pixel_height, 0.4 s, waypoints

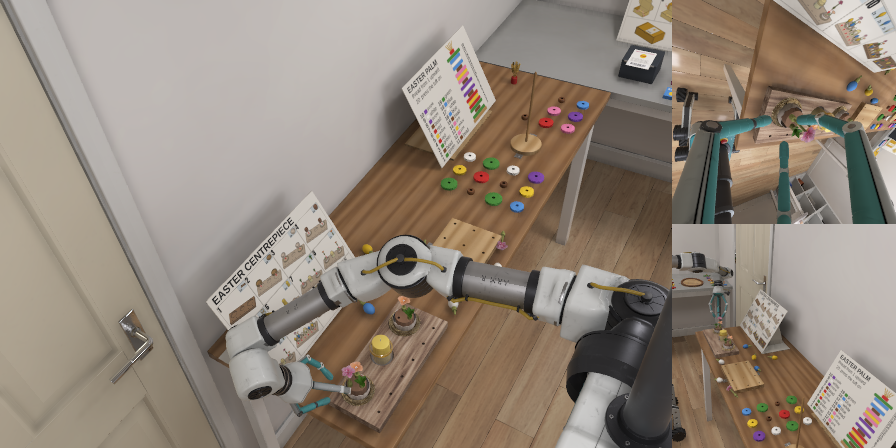R -134 1279 757, 43 83 36, 59 -56 58, 44, tips 0 -28 199, 25 15 199, -24 14 200. Base. Camera 1388, -7 70 71, 100 10 0

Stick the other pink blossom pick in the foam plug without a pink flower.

R332386113500500500499t500502500i498499500m502499500 B500500500
